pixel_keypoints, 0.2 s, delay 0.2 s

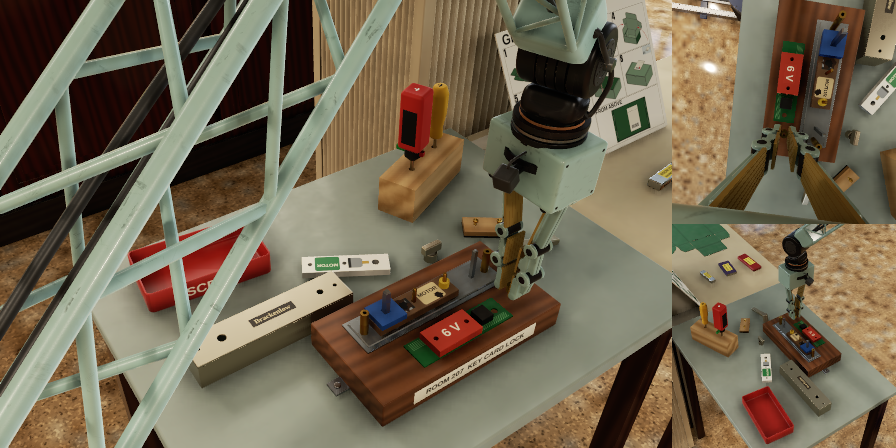R 249 75 999, -2 78 62, -56 -52 64, 14. Base. Camera 778, 0 -78 -63

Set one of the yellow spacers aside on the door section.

R687496514681603515666586512 B500500500
